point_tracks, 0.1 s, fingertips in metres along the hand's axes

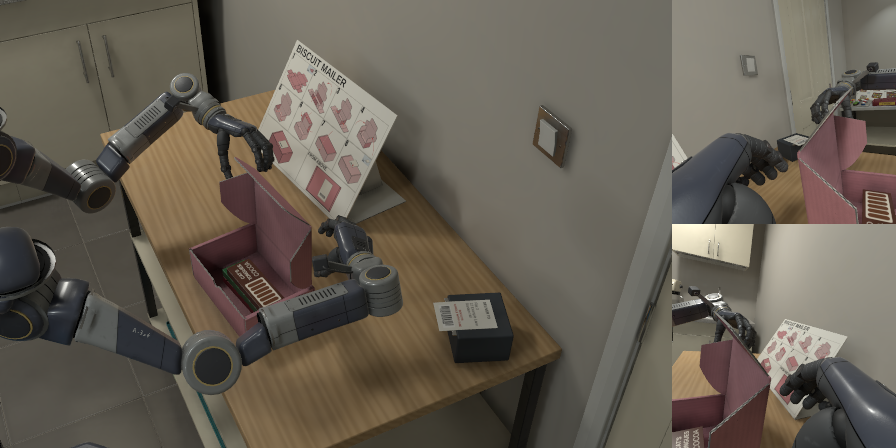R -25 52 1575, -50 25 83, 14 -92 36, 69, tips 15 5 125, 21 89 126, 4 89 125, -12 90 122, -27 91 109. L -195 -115 1772, 23 97 -3, -86 21 47, 70, tips 15 -4 125, 21 -89 126, 4 -89 125, -13 -90 121, -27 -91 108. Base. Camera 2092, 0 -76 -65
0: (354.5, 235.7, 1.475)
1: (318.3, 272.4, 1.559)
2: (325.1, 228.7, 1.591)
3 thumb: (0.015, 0.005, 0.125)
4 index: (0.021, 0.089, 0.126)
5 middle: (0.004, 0.089, 0.125)
6 ring: (-0.012, 0.090, 0.122)
7 little: (-0.027, 0.091, 0.109)
10: (231.5, 115.1, 1.775)
11: (227.3, 174.4, 1.793)
12: (261.0, 164.3, 1.750)
13 thumb: (0.015, -0.004, 0.125)
14 index: (0.021, -0.089, 0.126)
15 middle: (0.004, -0.089, 0.125)
16 ring: (-0.013, -0.090, 0.121)
17 little: (-0.027, -0.091, 0.108)
base: (0.000, 0.000, 0.000)

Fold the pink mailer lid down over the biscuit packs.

0: (345.6, 230.3, 1.488)
1: (310.0, 267.0, 1.572)
2: (316.7, 223.4, 1.604)
4 index: (0.021, 0.089, 0.125)
6 ring: (-0.013, 0.090, 0.122)
7 little: (-0.027, 0.092, 0.109)
10: (234.4, 121.1, 1.757)
11: (230.3, 180.9, 1.776)
12: (264.2, 170.7, 1.732)
13 thumb: (0.015, -0.005, 0.125)
15 middle: (0.004, -0.090, 0.125)
17 little: (-0.027, -0.092, 0.109)
